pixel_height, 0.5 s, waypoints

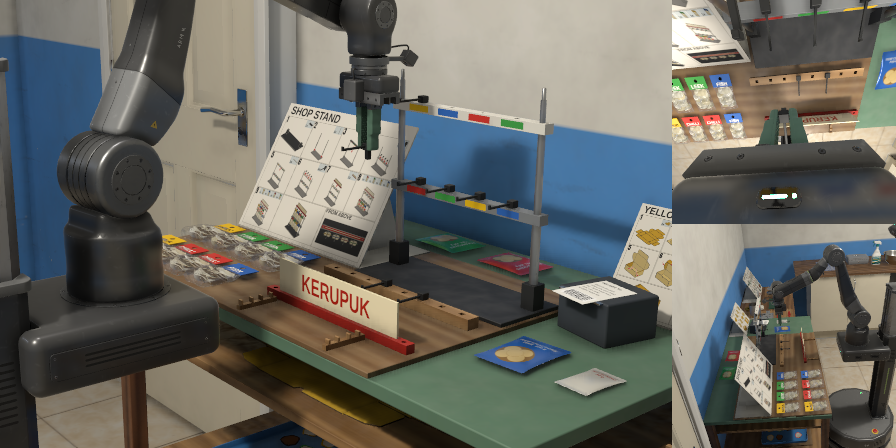R 59 332 1806, 0 100 0, 63 0 -78, 14. Base. Camera 617, 0 26 97, 100 -1 0

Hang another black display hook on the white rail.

R411098360500500500486 B500500500
